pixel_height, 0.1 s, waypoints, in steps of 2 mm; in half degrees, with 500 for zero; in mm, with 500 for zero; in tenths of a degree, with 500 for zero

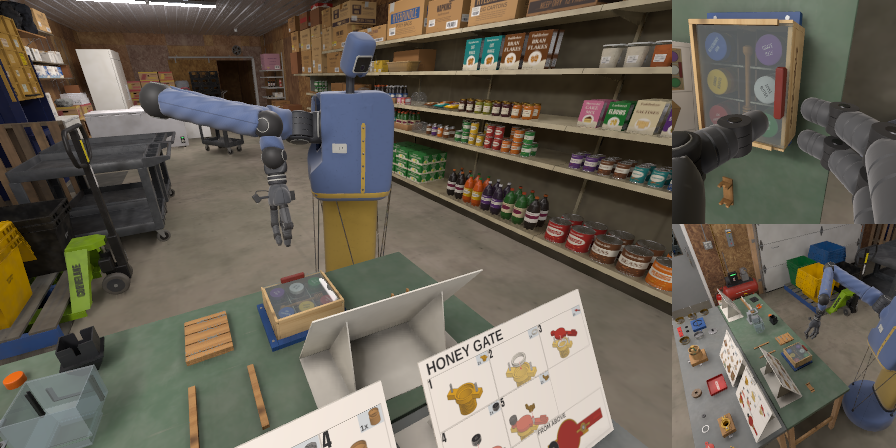R -174 480 872, 10 94 -33, -40 34 85, 26, tips 0 -25 176, 15 24 178, -15 23 178. Base. Camera 1485, -1 44 90, 100 2 0

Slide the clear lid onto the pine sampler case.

done
